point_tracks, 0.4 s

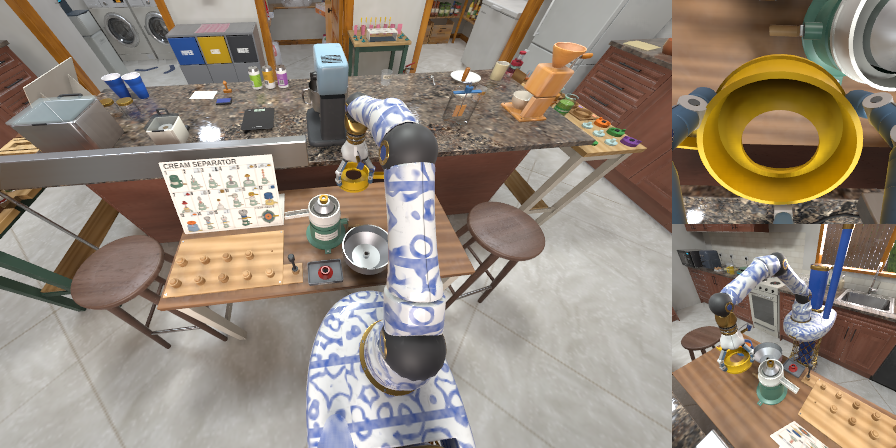R 62 -181 834, 0 59 81, -93 -30 22, 111, tips 0 -67 147, 54 30 147, -55 31 147. Base. Head -6 54. Camera 800, 0 -59 -81
0: (353.9, 146.5, 0.737)
1: (368.7, 178.8, 0.820)
2: (335.3, 170.0, 0.848)
3: (0.000, -0.067, 0.147)
4: (0.054, 0.030, 0.147)
5: (-0.055, 0.031, 0.147)
base: (0.000, 0.000, 0.000)
head: (-0.113, 0.943)

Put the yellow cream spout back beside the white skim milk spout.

0: (332.7, 149.1, 0.677)
1: (349.0, 183.3, 0.761)
2: (317.6, 174.8, 0.786)
3: (0.000, -0.051, 0.148)
4: (0.030, 0.018, 0.146)
5: (-0.031, 0.016, 0.146)
